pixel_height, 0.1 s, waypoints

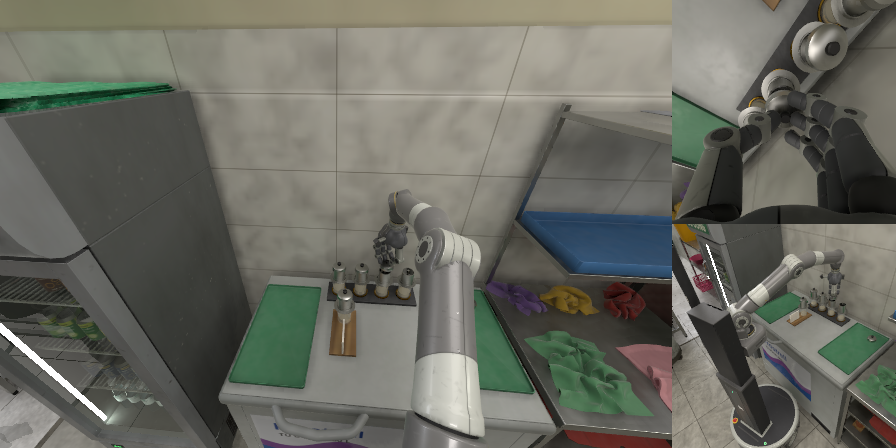R 220 683 803, -4 100 8, -51 -9 85, 11, tips 0 -16 175, 30 13 177, 0 18 180, -30 13 177. Base. Camera 902, 0 53 84, 100 0 0

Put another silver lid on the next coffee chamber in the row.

R386261204500500501489t500504499i500500500m500492498r500501500 B500500499
